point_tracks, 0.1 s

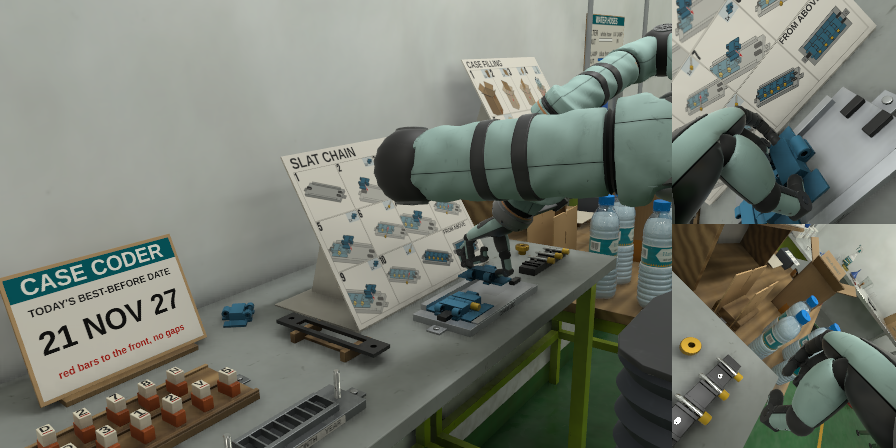R 444 -44 1143, 5 97 25, 67 -21 71, 11, tips 15 23 90, 14 56 92, 5 36 62. L 250 87 1007, 4 97 23, 74 12 -66, 24, tips 14 -14 91, 13 -64 91, 5 -38 52. Base. Camera 395, -5 -97 -25
0: (570.4, 137.0, 1.113)
1: (564.1, 201.4, 1.132)
2: (570.3, 198.4, 1.153)
3: (0.015, 0.023, 0.090)
4: (0.014, 0.056, 0.092)
5: (0.005, 0.036, 0.062)
10: (484.5, 205.0, 0.979)
11: (495.3, 277.0, 0.993)
12: (471.8, 272.3, 1.022)
13: (0.014, -0.014, 0.091)
14: (0.013, -0.064, 0.091)
15: (0.005, -0.038, 0.052)
base: (0.000, 0.000, 0.000)

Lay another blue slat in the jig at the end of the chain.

0: (570.2, 136.9, 1.112)
1: (564.0, 201.4, 1.131)
2: (570.2, 198.4, 1.153)
3: (0.014, 0.023, 0.090)
4: (0.015, 0.055, 0.092)
10: (485.0, 212.9, 0.983)
11: (491.8, 283.4, 1.003)
12: (476.6, 280.2, 1.021)
13: (0.014, -0.024, 0.089)
14: (0.015, -0.054, 0.088)
